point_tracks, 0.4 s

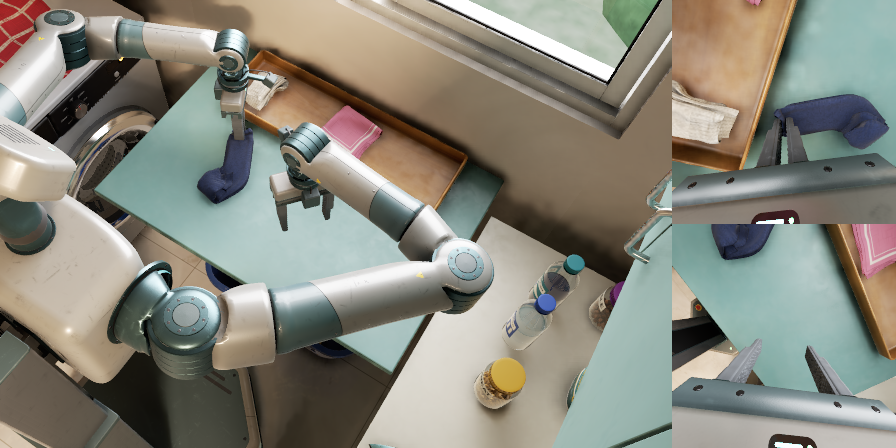R -65 -12 1378, -5 46 88, 95 -26 19, 81. L -235 -224 1610, -5 55 84, -6 83 -55, 10. Base. Camera 2205, 5 -47 -88
0: (304.3, 187.8, 1.272)
1: (280.7, 223.4, 1.369)
2: (327.0, 210.9, 1.388)
10: (235.0, 96.3, 1.510)
11: (237.9, 135.8, 1.602)
12: (239.6, 126.5, 1.619)
base: (0.000, 0.000, 0.000)

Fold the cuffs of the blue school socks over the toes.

0: (304.4, 187.7, 1.272)
1: (280.8, 223.3, 1.369)
2: (327.0, 210.8, 1.388)
10: (234.7, 99.0, 1.513)
11: (237.4, 138.6, 1.604)
12: (238.8, 131.1, 1.618)
